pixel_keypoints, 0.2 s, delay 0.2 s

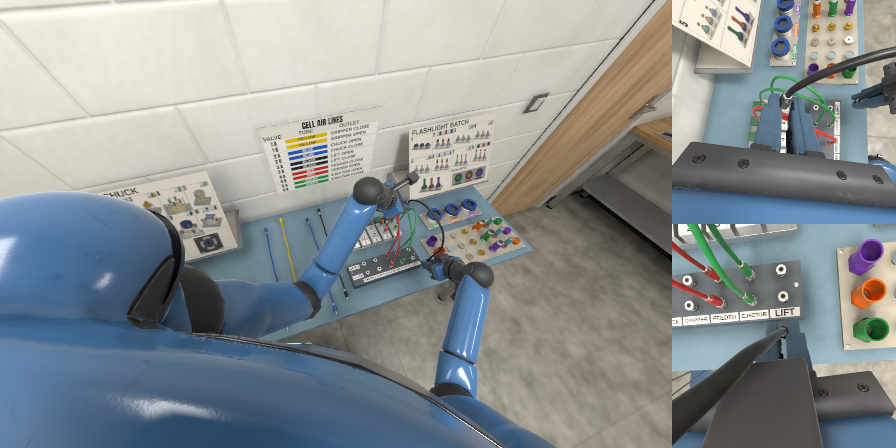R 336 148 827, -22 3 97, 92 -33 22, 11. L 213 -61 714, 60 7 79, 26 92 -28, 12. Base. Head 22 55. Camera 1733, 0 -57 -82

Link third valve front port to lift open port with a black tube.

R605552532582547529586545526 L525475623544490603542483601 B500500500 E500500
